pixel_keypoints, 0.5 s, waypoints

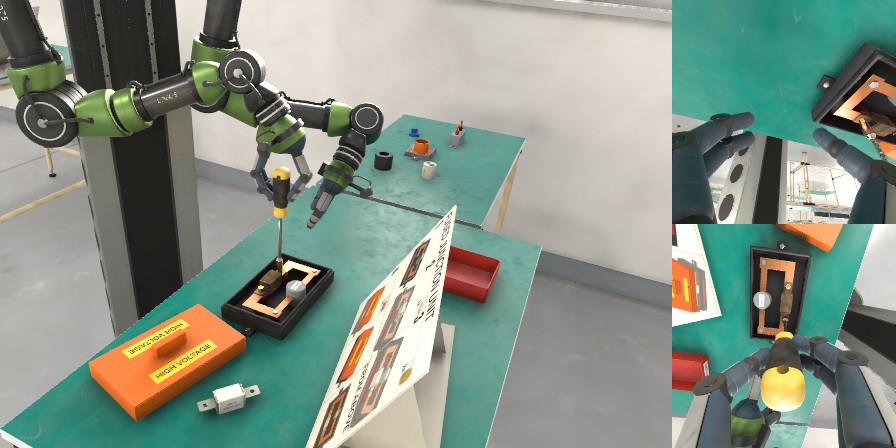R -107 -61 1033, -6 87 49, -97 -16 17, 22, tips 0 -21 145, 12 16 146, -12 20 145. L -49 -17 1211, -45 74 50, -18 48 -86, 60, tips 0 39 137, 12 -38 139, -12 -38 139. Base. Camera 685, 6 -87 -49

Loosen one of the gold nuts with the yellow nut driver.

R443358498445451492439443504t500525490i500479491m500475489 L502425500474499502481476498t500500500i500500500m500500500 B500500500
